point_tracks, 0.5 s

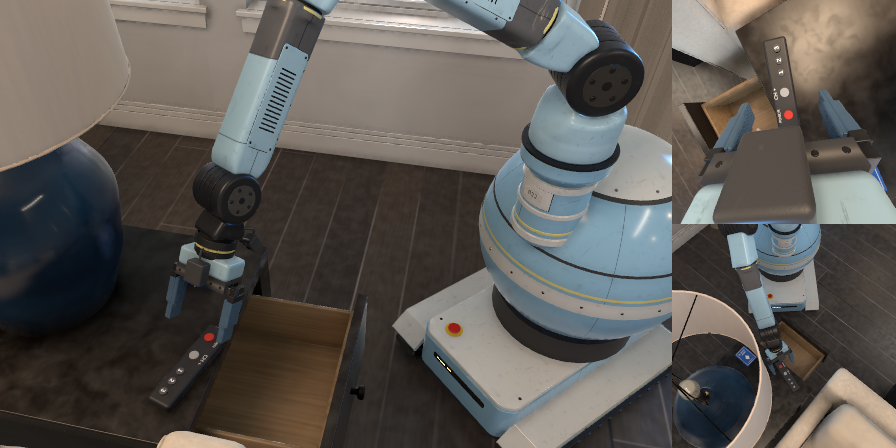R -224 159 992, -25 93 25, -88 -33 35, 94. Camera 1520, 0 -74 -67
0: (212.6, 252.8, 0.962)
1: (226.1, 334.1, 0.972)
2: (170.7, 307.3, 1.012)

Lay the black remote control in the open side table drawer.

0: (210.0, 265.4, 0.964)
1: (217.3, 343.5, 0.978)
2: (173.8, 321.9, 1.010)
